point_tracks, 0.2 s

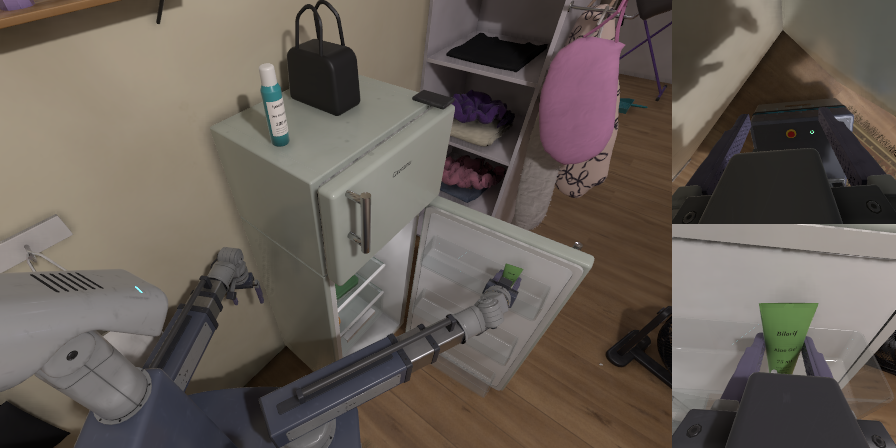R 532 164 1079, 60 -26 76, 78 41 -47, 41. L -310 273 1249, 6 71 70, 100 -7 -1, 80. Camera 1739, -6 -71 -70
0: (498.9, 292.4, 0.987)
1: (498.4, 271.7, 1.093)
2: (518.6, 281.2, 1.064)
10: (239.2, 279.6, 1.165)
11: (261.6, 298.8, 1.248)
12: (233.6, 300.7, 1.250)

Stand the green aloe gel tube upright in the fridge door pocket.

0: (498.7, 293.2, 0.990)
1: (499.0, 272.8, 1.095)
2: (517.4, 281.5, 1.068)
10: (239.5, 280.2, 1.168)
11: (261.9, 299.3, 1.251)
12: (234.0, 301.2, 1.252)
